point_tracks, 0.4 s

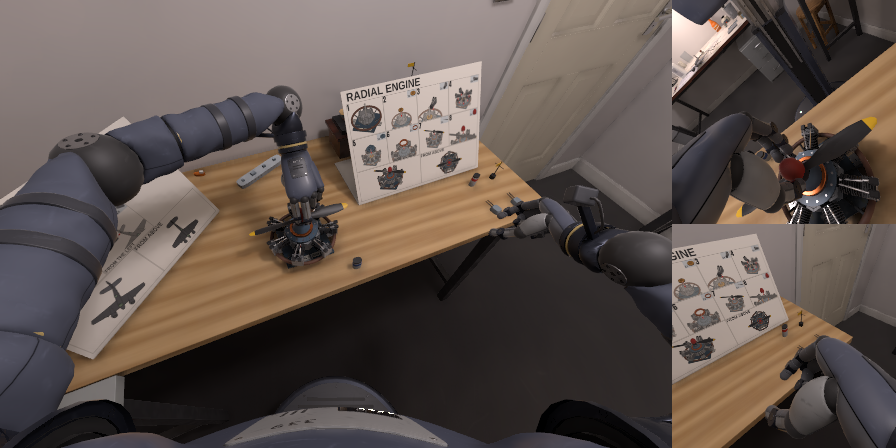R 331 -1 558, -51 17 85, 58 -66 48, 21, tips 15 22 124, 15 72 125, 7 43 74, -10 40 66, -21 39 60. L -83 -27 629, 0 58 81, -32 -77 55, 31, tips 20 -23 124, 23 -70 126, 5 -68 125, -10 -43 57, -22 -41 51. Base. Head 0 54. Camera 625, 0 -58 -81
0: (572.9, 209.7, 0.457)
1: (496.4, 229.2, 0.548)
2: (502.4, 215.7, 0.568)
3: (0.015, 0.022, 0.124)
4: (0.015, 0.072, 0.125)
5: (0.007, 0.043, 0.074)
6: (-0.010, 0.040, 0.066)
7: (-0.021, 0.039, 0.060)
10: (291.9, 172.4, 0.532)
11: (295.7, 202.8, 0.643)
12: (301.1, 219.5, 0.615)
13: (0.020, -0.023, 0.124)
14: (0.023, -0.070, 0.126)
15: (0.005, -0.068, 0.125)
16: (-0.010, -0.043, 0.057)
17: (-0.022, -0.041, 0.051)
base: (0.000, 0.000, 0.000)
head: (0.000, 0.950)

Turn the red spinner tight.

0: (572.7, 209.6, 0.456)
1: (496.3, 229.2, 0.548)
2: (502.2, 215.7, 0.568)
3: (0.016, 0.021, 0.124)
5: (0.007, 0.044, 0.074)
6: (-0.010, 0.040, 0.065)
7: (-0.021, 0.039, 0.059)
10: (291.7, 172.9, 0.532)
11: (288.8, 206.6, 0.637)
12: (308.1, 216.2, 0.621)
13: (0.015, -0.023, 0.124)
14: (0.024, -0.070, 0.126)
15: (0.006, -0.071, 0.125)
16: (-0.010, -0.042, 0.064)
17: (-0.021, -0.039, 0.058)
head: (0.002, 0.951)
